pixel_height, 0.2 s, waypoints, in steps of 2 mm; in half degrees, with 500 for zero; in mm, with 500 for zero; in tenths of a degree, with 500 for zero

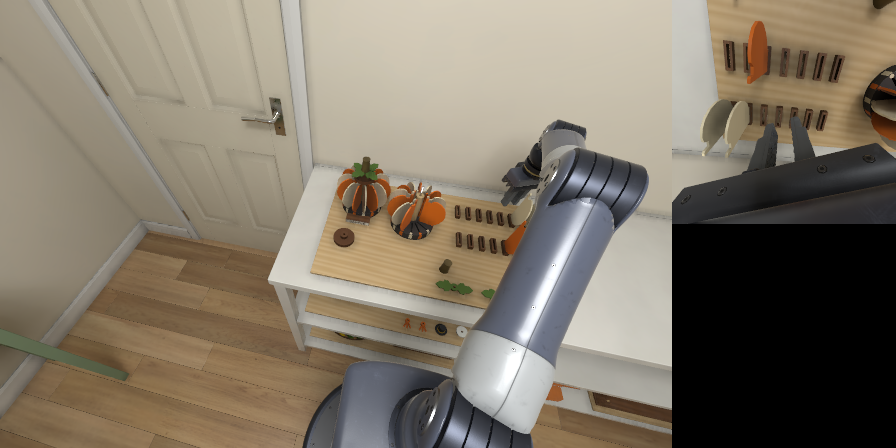R 507 612 563, -1 100 7, -98 0 -18, 20. Base. Camera 1589, 0 79 61, 100 0 0

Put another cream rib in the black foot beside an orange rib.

R531200487503537499500 B500500500
